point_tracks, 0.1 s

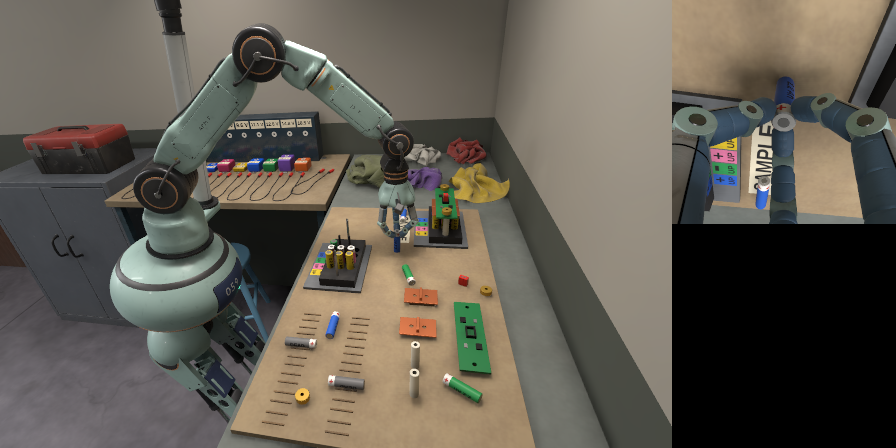R 163 19 996, 10 86 50, -83 -20 52, 13, tips 0 -15 145, 13 7 145, -13 6 146. Base. Camera 1455, -9 -86 -50
0: (395.2, 189.6, 0.937)
1: (401.8, 231.5, 0.988)
2: (390.4, 228.9, 1.005)
3: (0.000, -0.015, 0.145)
4: (0.013, 0.007, 0.145)
5: (-0.013, 0.006, 0.146)
base: (0.000, 0.000, 0.000)

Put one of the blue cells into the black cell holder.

0: (394.7, 188.3, 0.934)
1: (399.1, 229.9, 0.989)
2: (392.1, 228.2, 1.000)
3: (0.000, -0.008, 0.142)
4: (0.002, 0.001, 0.140)
5: (-0.001, 0.001, 0.140)
